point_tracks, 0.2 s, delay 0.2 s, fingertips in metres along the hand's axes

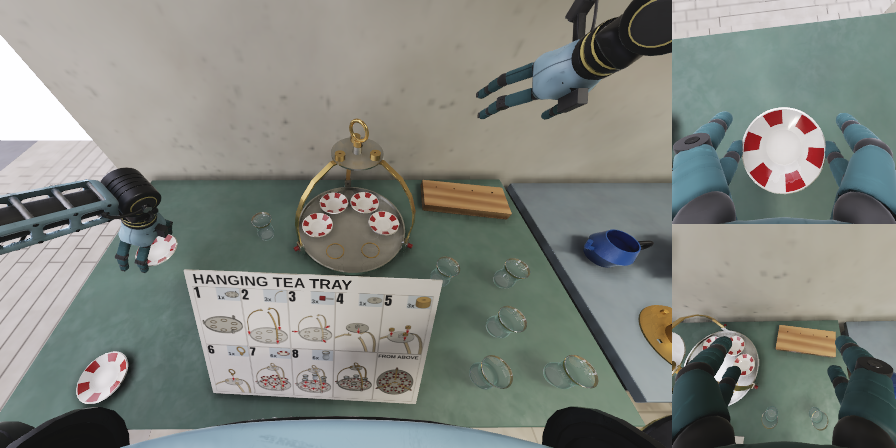R 331 -220 455, 0 -5 100, 100 0 0, 108, tips 19 -62 131, 19 62 131, -19 58 131, -19 -58 131. L -461 55 615, -42 51 75, 13 -78 61, 108, tips 18 62 131, 19 -62 131, -19 -53 133, -19 53 133. Base. Head 0 52. Camera 635, 0 -61 -79
0: (581.7, 63.2, 0.335)
1: (481.6, 102.1, 0.455)
2: (551.7, 102.5, 0.455)
3 thumb: (0.019, -0.062, 0.131)
4 index: (0.019, 0.062, 0.131)
5 middle: (-0.019, 0.058, 0.131)
6 ring: (-0.019, -0.058, 0.131)
10: (140.1, 220.4, 0.525)
11: (162.3, 225.0, 0.654)
12: (131.6, 268.7, 0.576)
13 thumb: (0.018, 0.062, 0.131)
14 index: (0.019, -0.062, 0.131)
15 middle: (-0.019, -0.053, 0.133)
16 ring: (-0.019, 0.053, 0.133)
base: (0.000, 0.000, 0.000)
head: (-0.001, 0.909)

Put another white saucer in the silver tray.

0: (581.8, 63.2, 0.335)
1: (481.5, 102.1, 0.455)
2: (551.7, 102.5, 0.455)
10: (191.5, 227.0, 0.493)
11: (219.2, 227.2, 0.629)
12: (175.1, 265.5, 0.562)
15 middle: (-0.019, -0.038, 0.134)
16 ring: (-0.019, 0.038, 0.135)
